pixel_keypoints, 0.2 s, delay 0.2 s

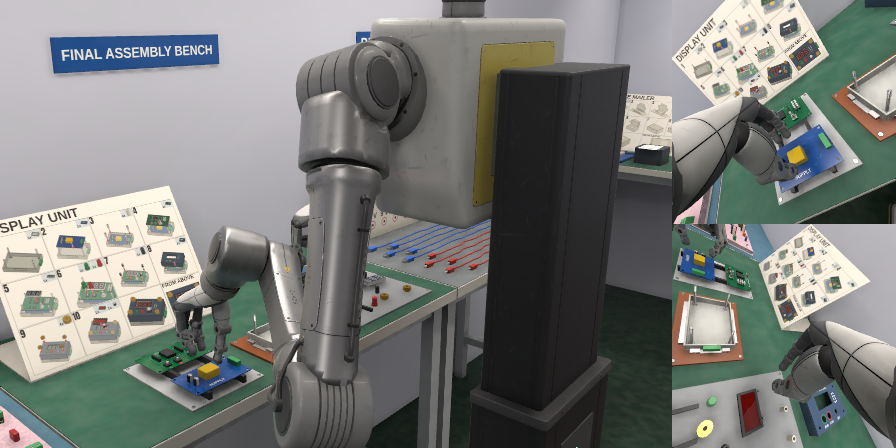R -54 77 1535, 0 96 28, -99 4 -14, 7, tips 16 34 134, 17 67 135, 7 47 80, -11 43 71. L -224 219 1196, 1 96 27, 76 17 -62, 42, tips 14 -22 134, 26 -79 135, 6 -80 136, -11 -44 71. Base. Camera 1418, 0 -96 -28

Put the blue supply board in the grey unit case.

R474472500482549500468550500t500500500i500501500m500500500r500500500 L367599502381701504361687502t500500500i500499500m500500500r499500500 B500500500
